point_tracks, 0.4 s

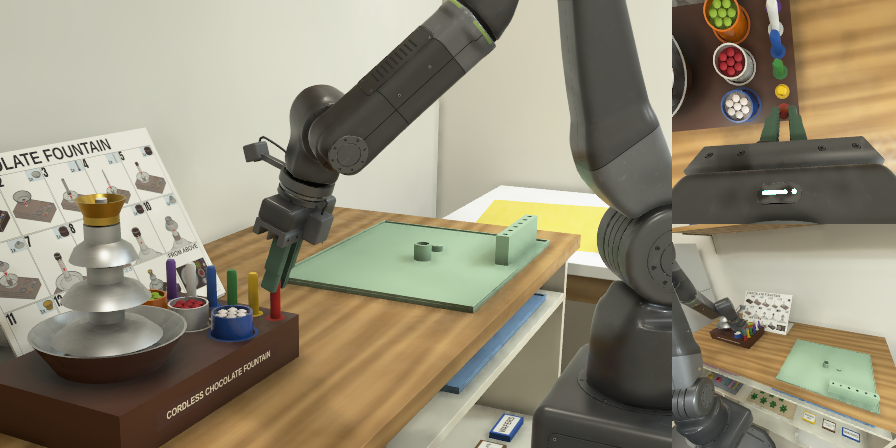R -79 72 1163, -30 87 39, 50 -21 84, 12. Base. Camera 1296, 0 -97 -23
0: (300.4, 196.8, 1.117)
1: (267.7, 281.6, 1.150)
2: (281.4, 275.1, 1.177)
base: (0.000, 0.000, 0.000)

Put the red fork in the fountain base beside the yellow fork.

0: (300.3, 193.3, 1.116)
1: (264.6, 279.8, 1.143)
2: (284.7, 270.3, 1.182)
